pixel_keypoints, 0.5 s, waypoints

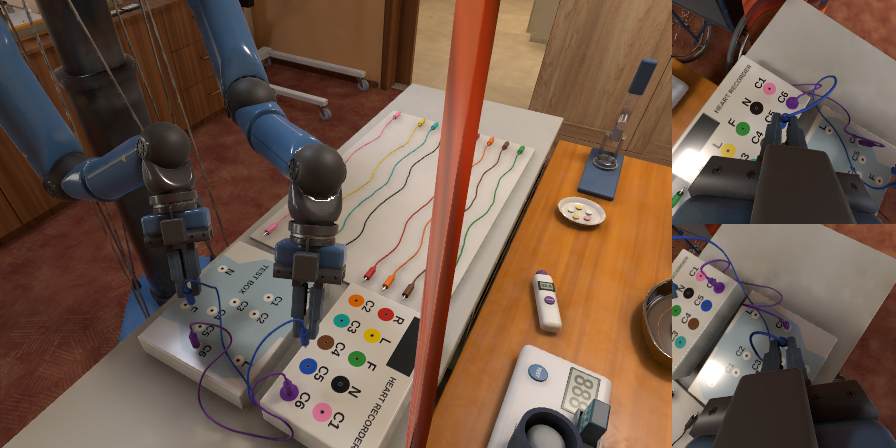R -234 101 713, 13 98 12, -98 14 -14, 12. L -43 148 641, -8 99 11, -99 -9 13, 12. Base. Camera 677, -1 -75 -66

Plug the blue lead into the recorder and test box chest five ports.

R341488509361597508348600510 L475537511464657509477660511 B500500500
